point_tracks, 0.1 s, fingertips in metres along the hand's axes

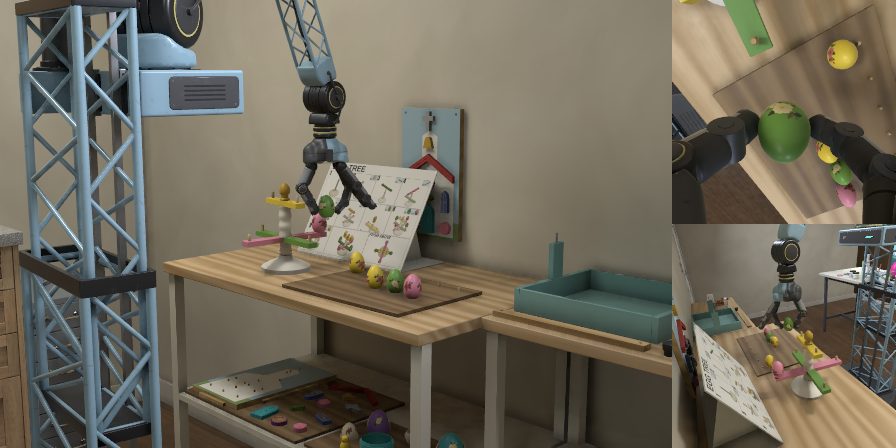R -25 -46 2296, 2 98 18, 98 -5 19, 38, tips 0 -32 176, 30 110 169, 0 29 178, -30 113 167. Camera 527, -1 -99 -16
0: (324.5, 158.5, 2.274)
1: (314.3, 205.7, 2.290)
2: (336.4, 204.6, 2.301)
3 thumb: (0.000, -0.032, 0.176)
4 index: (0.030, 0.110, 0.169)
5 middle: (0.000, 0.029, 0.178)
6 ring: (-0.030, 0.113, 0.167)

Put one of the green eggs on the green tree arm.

0: (313.6, 143.7, 2.304)
1: (306.1, 190.4, 2.319)
2: (322.2, 189.7, 2.329)
3 thumb: (0.000, -0.027, 0.175)
4 index: (0.030, 0.114, 0.166)
5 middle: (0.000, 0.022, 0.176)
6 ring: (-0.030, 0.113, 0.166)
